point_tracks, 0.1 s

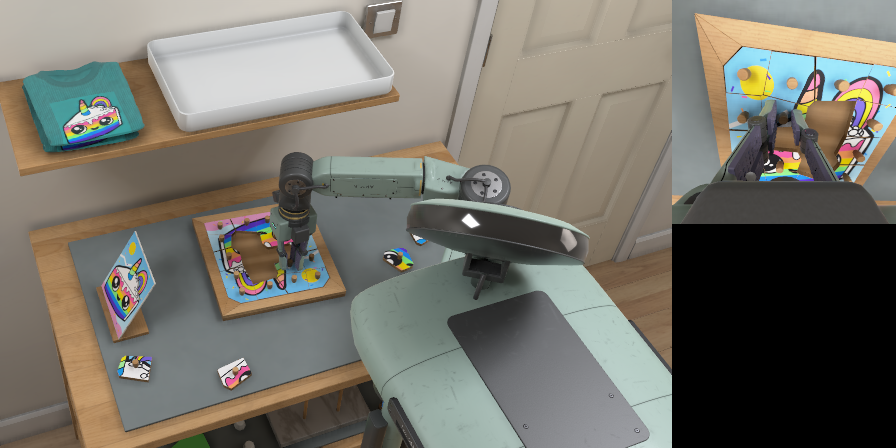R -99 77 1909, -9 70 71, -90 25 -36, 19. Base. Camera 1463, 9 -70 -71
0: (292.2, 219.6, 1.823)
1: (297.3, 256.4, 1.916)
2: (280.7, 261.2, 1.902)
base: (0.000, 0.000, 0.000)

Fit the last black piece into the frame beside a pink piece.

0: (293.0, 214.1, 1.812)
1: (298.1, 251.4, 1.904)
2: (281.4, 256.2, 1.891)
